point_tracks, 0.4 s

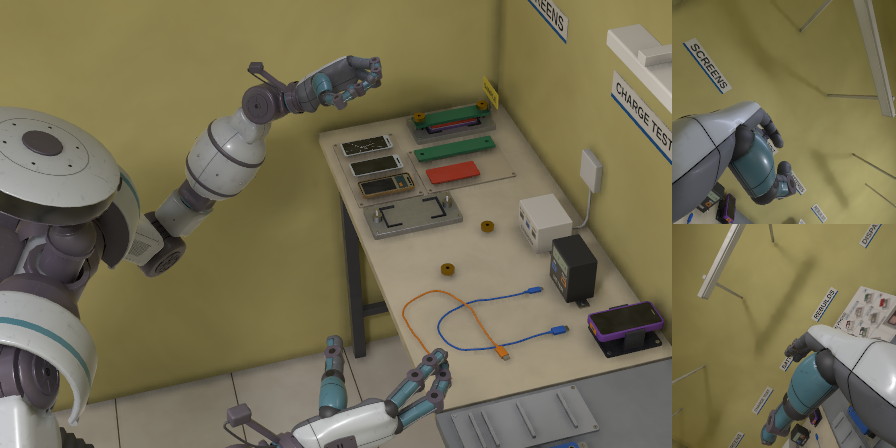R 64 171 1349, 33 -67 67, 93 12 -34, 119, tips 21 -14 152, 30 130 154, 6 130 155. L 55 -255 1963, 52 35 -78, -77 60 -24, 15, tips 24 -34 133, 26 -83 135, 9 -54 93. Base. Camera 1483, -7 -78 -63
0: (355.3, 428.2, 1.269)
1: (334.5, 346.0, 1.373)
2: (435.9, 363.3, 1.326)
3: (0.021, -0.014, 0.152)
4: (0.030, 0.130, 0.154)
5: (0.006, 0.130, 0.155)
10: (331.4, 73.2, 2.057)
11: (357.1, 93.6, 1.959)
12: (371.0, 83.3, 1.967)
13: (0.024, -0.034, 0.133)
14: (0.026, -0.083, 0.135)
15: (0.009, -0.054, 0.093)
base: (0.000, 0.000, 0.000)

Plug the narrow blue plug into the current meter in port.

0: (355.4, 428.0, 1.269)
1: (334.5, 345.8, 1.372)
2: (436.0, 363.1, 1.325)
10: (340.8, 78.6, 2.052)
11: (365.4, 100.4, 1.954)
12: (380.0, 91.0, 1.962)
15: (0.009, -0.055, 0.093)
